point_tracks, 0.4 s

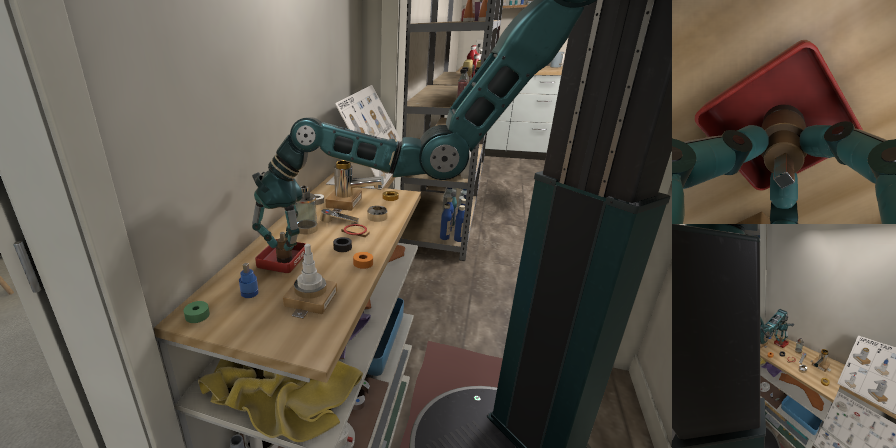R -117 36 930, 3 90 43, 99 -8 10, 24, tips 0 -21 152, 18 10 152, -16 9 153. Base. Camera 1381, -3 -90 -43
0: (277.2, 188.5, 0.879)
1: (272.2, 240.4, 0.928)
2: (292.1, 238.7, 0.932)
3: (0.000, -0.021, 0.152)
4: (0.018, 0.010, 0.152)
5: (-0.016, 0.009, 0.153)
base: (0.000, 0.000, 0.000)

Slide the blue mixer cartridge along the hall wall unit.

0: (276.0, 177.2, 0.865)
1: (267.0, 230.9, 0.913)
2: (294.8, 228.2, 0.921)
3: (0.000, -0.029, 0.152)
4: (0.024, 0.014, 0.152)
5: (-0.025, 0.014, 0.153)
